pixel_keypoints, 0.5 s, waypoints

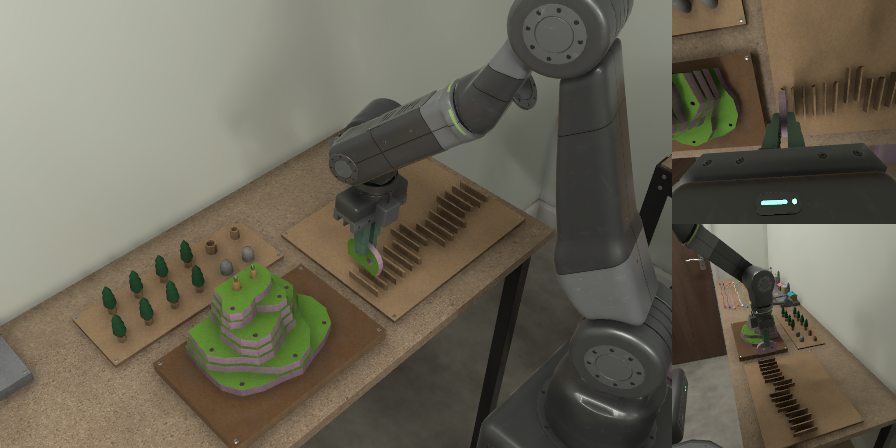R 48 32 1248, -6 72 70, 74 -43 51, 9. Base. Camera 972, -1 -73 -68

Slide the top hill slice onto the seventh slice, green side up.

R545449451495512454508512454
